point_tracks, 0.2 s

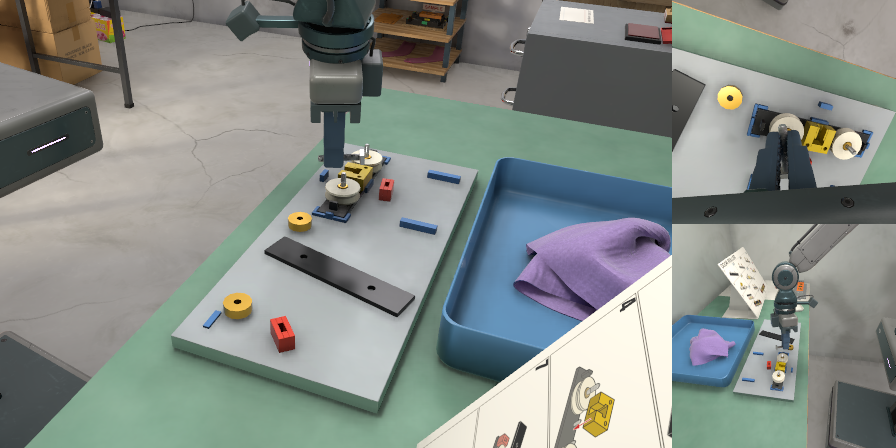R -2 -77 684, -2 73 68, -1 -68 73, 6. Camera 394, 3 -84 -55
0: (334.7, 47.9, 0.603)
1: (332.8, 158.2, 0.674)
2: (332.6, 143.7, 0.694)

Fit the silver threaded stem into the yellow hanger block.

0: (334.0, 49.9, 0.642)
1: (330.4, 150.3, 0.719)
2: (335.0, 139.9, 0.733)
